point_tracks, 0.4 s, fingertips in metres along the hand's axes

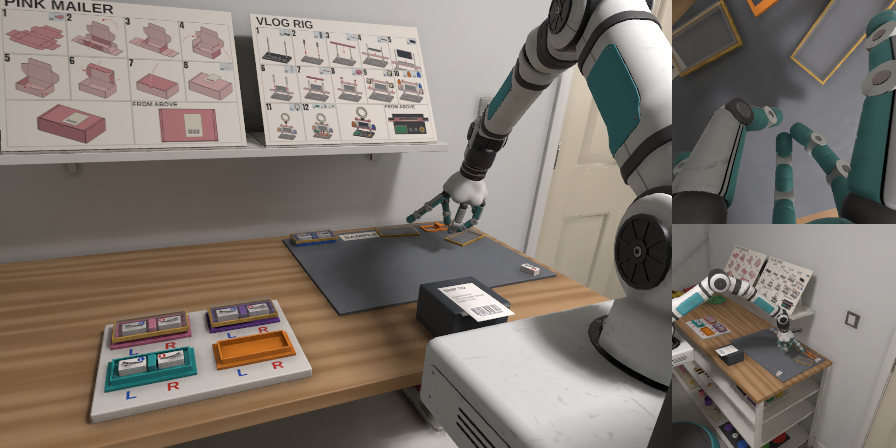R 292 2 1126, -16 79 59, 40 60 -69, 15, tips 0 -16 145, 101 -33 138, 9 12 145, -9 13 145, -107 -34 135. Base. Camera 453, 4 -94 -34
0: (466.5, 184.0, 1.055)
1: (446.6, 219.8, 1.138)
2: (454.6, 228.1, 1.114)
3 thumb: (0.000, -0.016, 0.145)
4 index: (0.101, -0.033, 0.138)
5 middle: (0.009, 0.012, 0.145)
6 ring: (-0.009, 0.013, 0.145)
7 little: (-0.107, -0.034, 0.135)
base: (0.000, 0.000, 0.000)

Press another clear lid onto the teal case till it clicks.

0: (479.2, 178.4, 1.138)
1: (460.1, 211.8, 1.222)
2: (466.9, 219.5, 1.198)
4 index: (0.102, -0.033, 0.138)
